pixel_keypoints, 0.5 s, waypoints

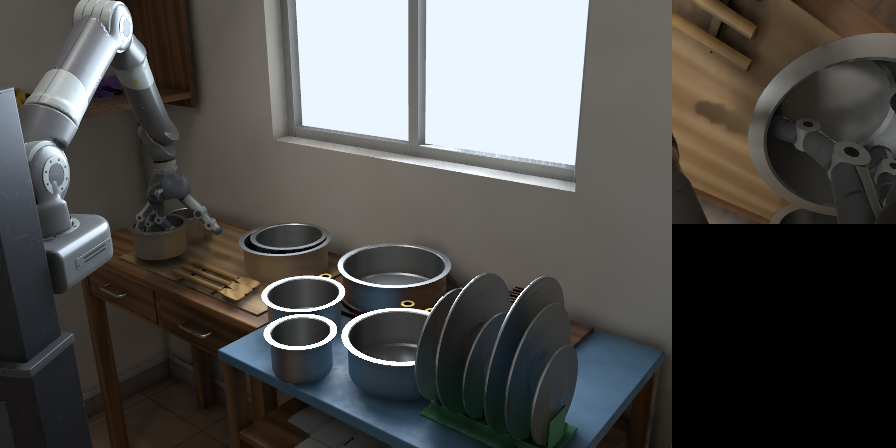R -430 26 1860, 11 94 31, -97 3 25, 90, tips 0 -117 161, 30 103 169, 0 -4 168, -30 101 170. Base. Camera 721, -4 -94 -34

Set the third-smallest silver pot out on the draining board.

R334461503358522505327523503t500500500i500512493m500484489r500512493 B500500500
